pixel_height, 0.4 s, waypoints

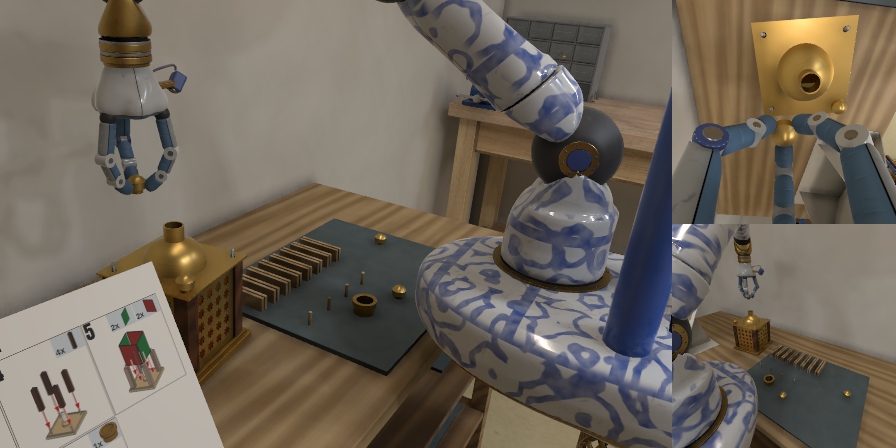R -245 269 747, 1 100 1, 56 0 -83, 19, tips 0 -17 146, 15 8 147, -16 9 146. Base. Camera 542, 2 39 92, 100 -6 0

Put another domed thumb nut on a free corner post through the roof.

R110225214500461501485t500512494i483491490m516491491 B500500500
